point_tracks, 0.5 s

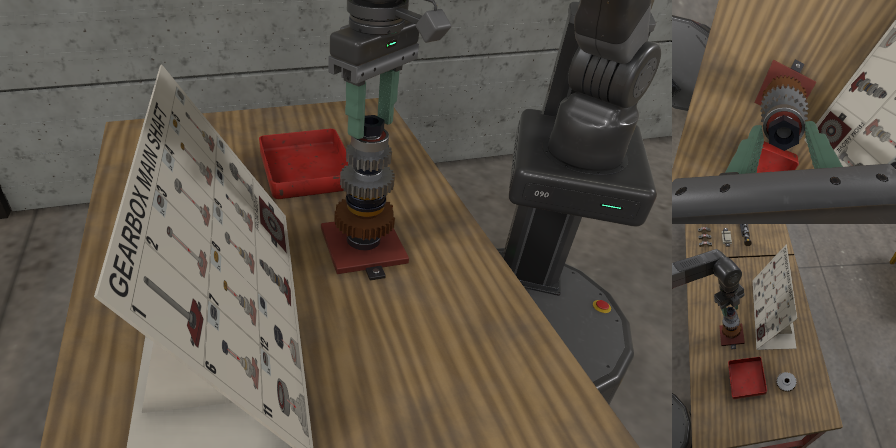R 45 -134 703, -1 79 62, -71 43 -56, 46. Base. Camera 537, 2 -79 -61
0: (375.3, 25.8, 0.629)
1: (386.8, 111.4, 0.721)
2: (352.3, 127.8, 0.684)
base: (0.000, 0.000, 0.000)

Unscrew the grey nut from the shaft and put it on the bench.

0: (376.5, 25.9, 0.629)
1: (395.8, 122.8, 0.697)
2: (345.7, 116.1, 0.709)
